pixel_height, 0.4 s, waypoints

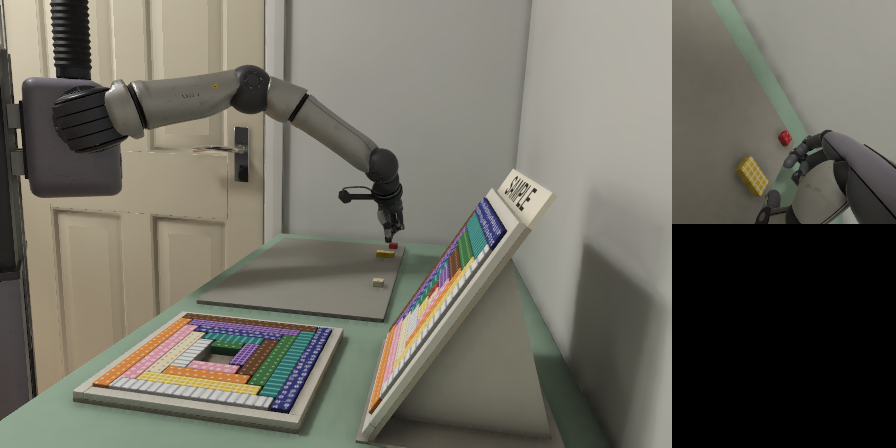R 130 259 1145, 17 99 -4, 21 0 98, 17, tips 14 19 91, 14 60 91, 5 37 63, -9 34 55. Base. Camera 302, 1 19 98, 100 -3 0

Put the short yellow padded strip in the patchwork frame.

R385255009500501500500t500500500i500500500m499500500r501500500 B500500500
